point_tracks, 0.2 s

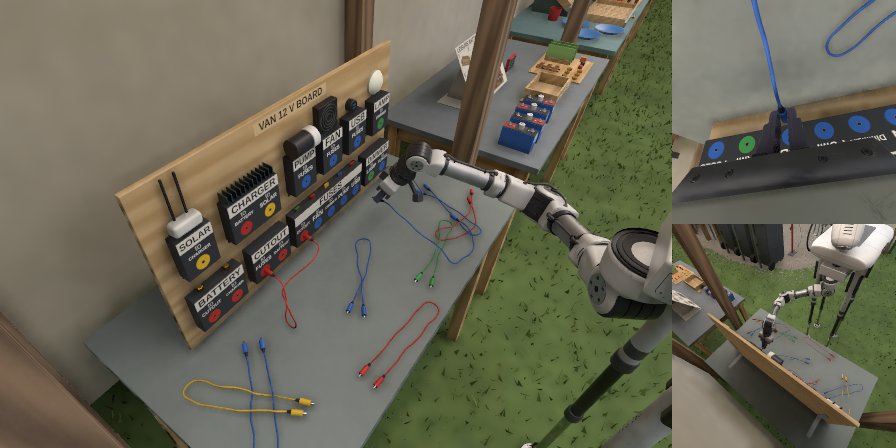R 136 -85 1311, -39 44 81, -59 56 -59, 12. Base. Camera 946, -1 -73 -68
0: (397.8, 175.9, 1.215)
1: (380.9, 193.6, 1.321)
2: (375.6, 198.8, 1.302)
base: (0.000, 0.000, 0.000)

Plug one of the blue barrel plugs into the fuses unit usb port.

0: (395.5, 175.0, 1.218)
1: (377.8, 193.4, 1.322)
2: (374.4, 196.6, 1.310)
